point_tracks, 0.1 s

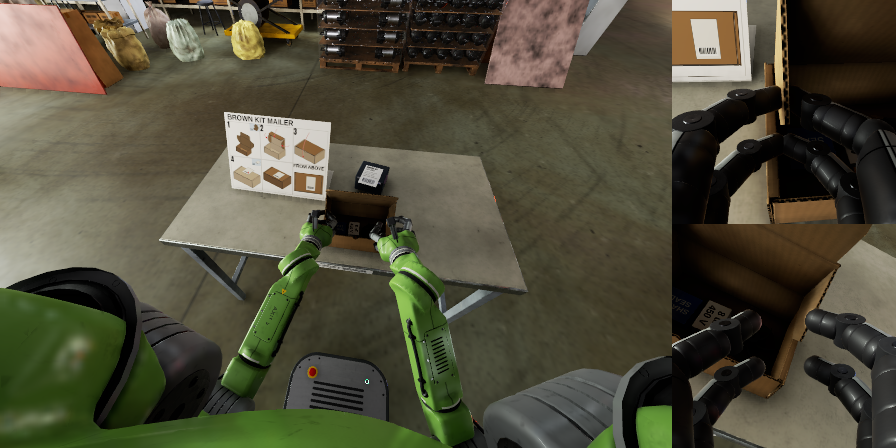R 152 12 640, 2 -41 91, 93 -33 -17, 28, tips 19 -22 147, 18 22 146, -18 22 146, -18 -22 146. L -33 -20 744, 22 -49 84, 97 19 -14, 0, tips 19 5 146, 18 -7 145, -18 -5 145, -18 5 145. Base. Camera 708, 0 -59 -81
0: (398.2, 248.8, 0.530)
1: (380.2, 229.8, 0.644)
2: (396.5, 224.3, 0.636)
3: (0.019, -0.022, 0.147)
4: (0.018, 0.022, 0.146)
5: (-0.018, 0.022, 0.146)
6: (-0.018, -0.022, 0.146)
10: (314.3, 236.5, 0.643)
11: (327.9, 217.6, 0.743)
12: (322.1, 216.4, 0.746)
13: (0.019, 0.005, 0.146)
14: (0.018, -0.007, 0.145)
15: (-0.018, -0.005, 0.145)
16: (-0.018, 0.005, 0.145)
base: (0.000, 0.000, 0.000)

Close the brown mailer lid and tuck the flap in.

0: (394.4, 242.9, 0.503)
1: (376.8, 228.0, 0.620)
2: (392.1, 218.9, 0.609)
10: (314.5, 236.8, 0.646)
11: (328.1, 218.2, 0.746)
12: (322.3, 217.1, 0.749)
13: (0.018, -0.020, 0.130)
14: (0.020, 0.029, 0.121)
15: (-0.018, 0.029, 0.121)
16: (-0.018, -0.029, 0.121)
